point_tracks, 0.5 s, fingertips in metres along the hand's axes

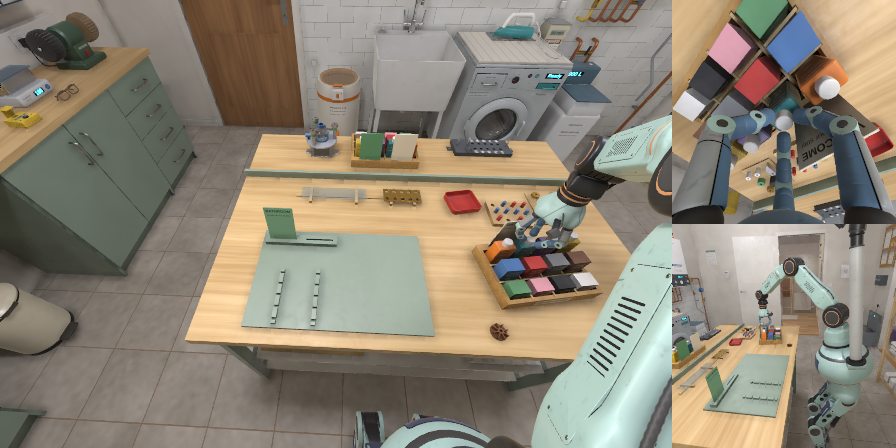R 516 36 695, 1 63 78, -40 -71 58, 25, tips 0 -21 146, 18 10 146, -18 10 146. Base. Camera 683, 0 -62 -78
0: (561.6, 205.9, 0.601)
1: (538.9, 243.3, 0.682)
2: (524.6, 230.5, 0.708)
3 thumb: (0.000, -0.021, 0.146)
4 index: (0.018, 0.010, 0.146)
5 middle: (-0.018, 0.010, 0.146)
base: (0.000, 0.000, 0.000)

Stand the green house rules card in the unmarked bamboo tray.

0: (574.4, 182.9, 0.548)
1: (549.0, 227.2, 0.627)
2: (531.6, 212.4, 0.656)
3 thumb: (0.000, -0.023, 0.146)
4 index: (0.020, 0.011, 0.146)
5 middle: (-0.021, 0.011, 0.147)
